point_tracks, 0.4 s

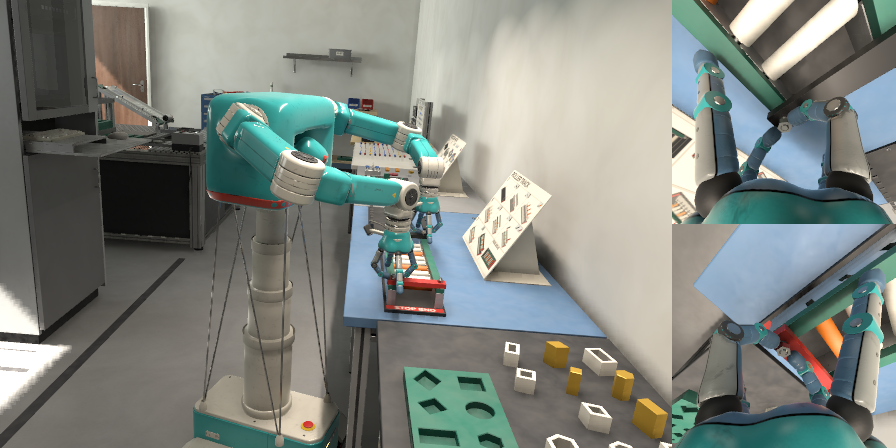R 141 135 1326, -5 96 27, 100 3 8, 17, tips 0 -15 110, 89 0 115, 0 15 110, -87 0 116. L 279 32 1716, -6 96 27, -100 -4 -8, 15, tips 0 14 110, 84 0 118, 0 -14 109, -85 0 117. Base. Camera 559, 6 -96 -27
0: (396.2, 231.1, 1.293)
1: (385.0, 277.5, 1.325)
2: (399.6, 277.8, 1.328)
3: (0.000, -0.015, 0.110)
4: (0.089, 0.000, 0.115)
5: (0.000, 0.015, 0.110)
6: (-0.087, 0.000, 0.116)
10: (426.6, 196.3, 1.684)
11: (417.2, 232.8, 1.715)
12: (428.0, 233.2, 1.718)
13: (0.000, 0.014, 0.110)
14: (0.084, 0.000, 0.118)
15: (0.000, -0.014, 0.109)
16: (-0.085, 0.000, 0.117)
base: (0.000, 0.000, 0.000)

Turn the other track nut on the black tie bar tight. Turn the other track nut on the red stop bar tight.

0: (396.8, 231.1, 1.293)
1: (389.2, 279.4, 1.314)
2: (395.6, 275.8, 1.339)
3: (0.000, -0.014, 0.110)
4: (0.097, 0.000, 0.108)
5: (0.000, 0.013, 0.109)
6: (-0.096, 0.000, 0.108)
10: (426.3, 196.4, 1.682)
11: (420.1, 234.1, 1.703)
12: (424.6, 232.0, 1.728)
13: (0.000, 0.013, 0.109)
14: (0.096, 0.000, 0.108)
15: (0.000, -0.012, 0.109)
16: (-0.096, 0.000, 0.108)
